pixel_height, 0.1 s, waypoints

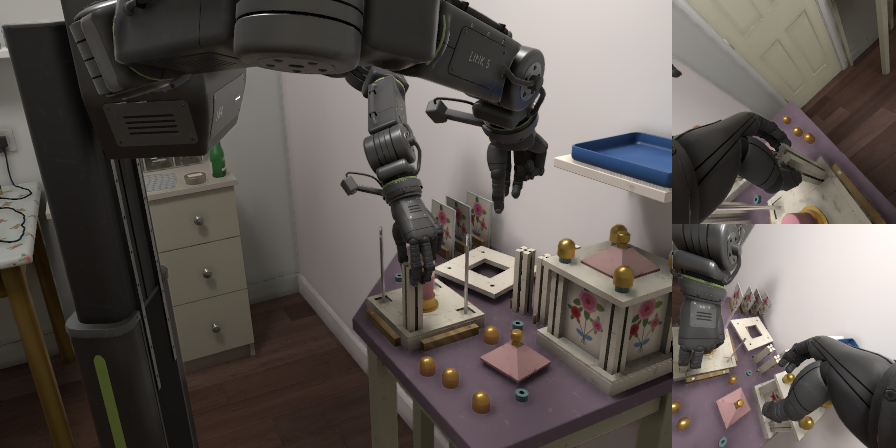R 210 275 744, 0 100 0, 48 0 88, 49, tips 12 8 104, 20 70 105, 5 70 105, -8 33 55, -18 32 50. L 94 427 832, -1 100 0, -36 0 93, 31, tips 12 -17 104, 20 -61 105, 5 -61 105, -9 -35 49, -19 -34 45. Base. Camera 555, -2 37 93, 100 6 0

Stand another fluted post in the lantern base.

R504196279500500500498t500502500i500498500m500498500r500500500l500500500 L411271130499500500501t500501500i500499500m500499500r500501504l500501503 B500501500
